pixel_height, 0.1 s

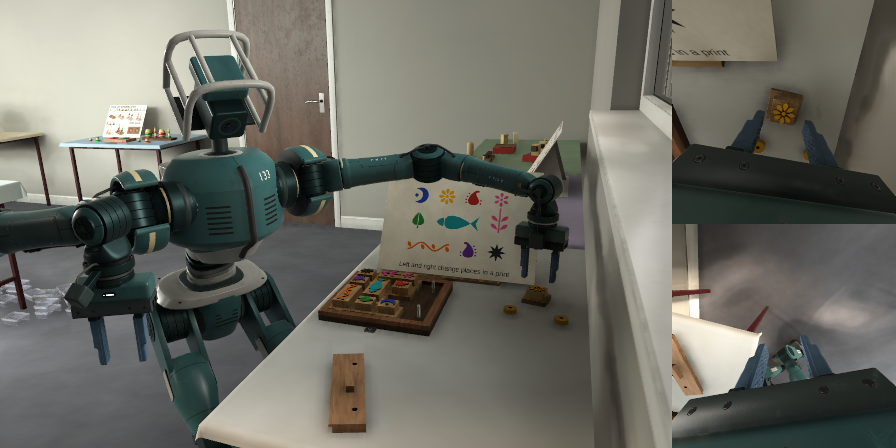R -339 413 745, -1 100 0, -99 -1 -12, 46. L 460 511 1225, -1 100 -1, 82 1 -58, 54. Base. Camera 580, -1 29 96, 100 4 0

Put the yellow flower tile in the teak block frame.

R123352168 L538277059500500499500 B500500500
